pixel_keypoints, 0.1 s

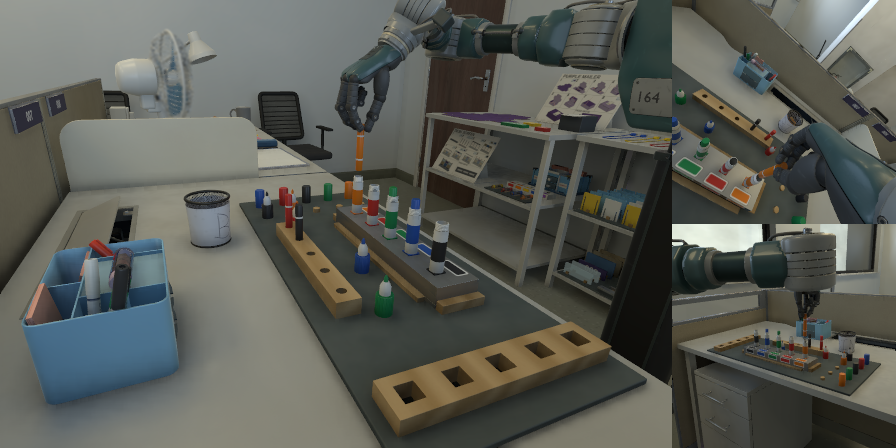R 51 -181 720, -3 93 35, -92 11 -38, 3, tips 16 40 124, 22 58 123, 3 59 122, -10 40 66, -21 39 59. Base. Camera 304, 3 -93 -36

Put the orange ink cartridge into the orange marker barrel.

R530248505530353503522354506t499511496i499497499m501495498r500500499l500500500 B500500500
